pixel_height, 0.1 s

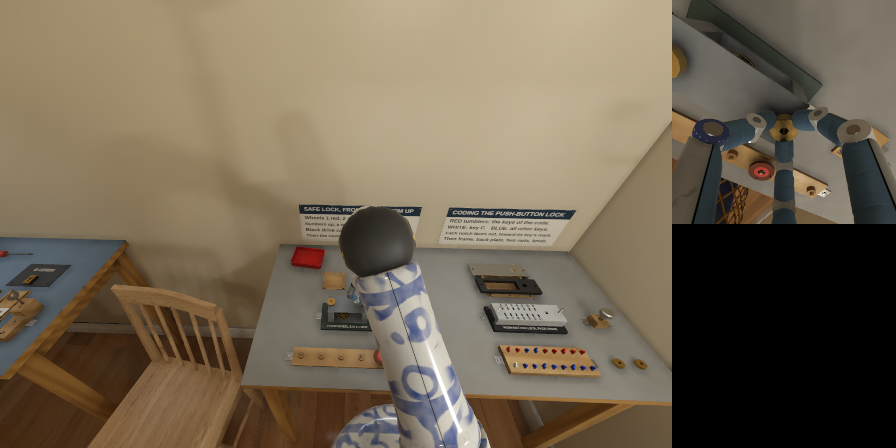R 90 720 490, 0 100 2, 100 0 5, 18, tips 0 -16 146, 15 8 146, -15 9 146. Base. Camera 806, 0 64 77, 100 0 0

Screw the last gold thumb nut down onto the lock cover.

R365301086499507500485t500522488i473488482m526481481 B500500500
